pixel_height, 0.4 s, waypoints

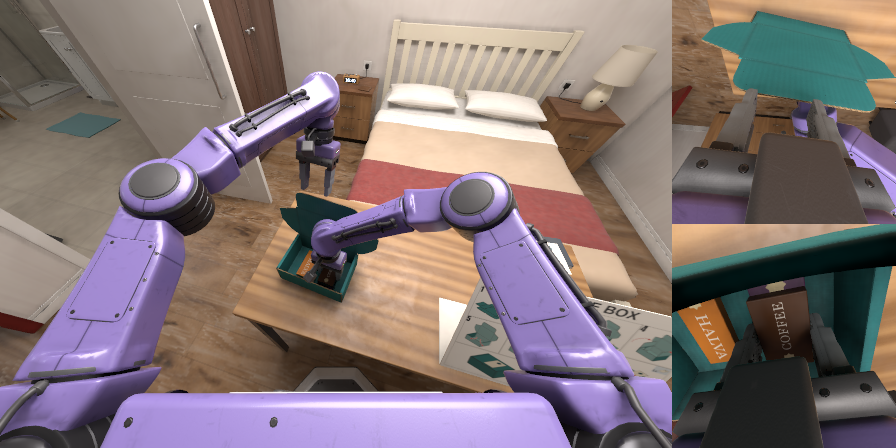R -20 680 330, 1 100 2, 92 0 -38, 53. L -52 408 443, -10 97 -24, 93 0 -38, 56. Base. Head 0 52. Camera 717, 0 79 62, 100 0 0

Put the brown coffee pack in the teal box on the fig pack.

R329271035500500500496 L315186309 B500500500 E500500
